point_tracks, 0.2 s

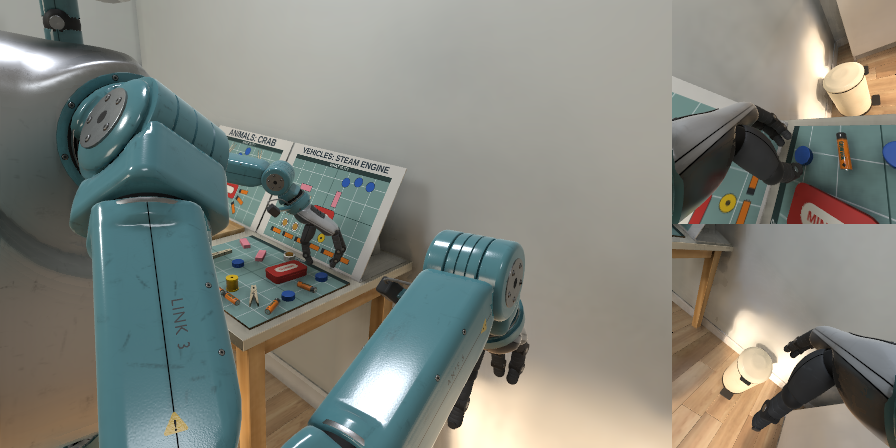R 172 198 522, -4 94 34, 71 -21 67, 96, tips 15 -12 123, 21 106 124, 4 106 125. L -35 87 1062, -5 94 35, -100 -4 -2, 38, tips 15 -20 124, 24 -74 125, 7 -73 125. Base. Camera 1242, 4 -94 -34
0: (498.1, 301.7, 0.481)
1: (455.0, 415.8, 0.483)
2: (503.4, 369.5, 0.561)
3: (0.015, -0.012, 0.123)
4: (0.021, 0.106, 0.124)
5: (0.004, 0.106, 0.125)
10: (322.0, 212.0, 1.020)
11: (308.0, 258.8, 1.061)
12: (332.4, 259.8, 1.062)
13: (0.015, -0.020, 0.124)
14: (0.024, -0.074, 0.125)
15: (0.007, -0.073, 0.125)
base: (0.000, 0.000, 0.000)

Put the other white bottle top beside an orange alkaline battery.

0: (498.1, 301.7, 0.481)
1: (455.0, 415.7, 0.484)
2: (503.4, 369.5, 0.561)
10: (314.3, 202.8, 1.039)
11: (300.1, 248.7, 1.082)
12: (325.7, 250.4, 1.080)
13: (0.015, -0.018, 0.124)
14: (0.024, -0.076, 0.125)
15: (0.007, -0.075, 0.125)
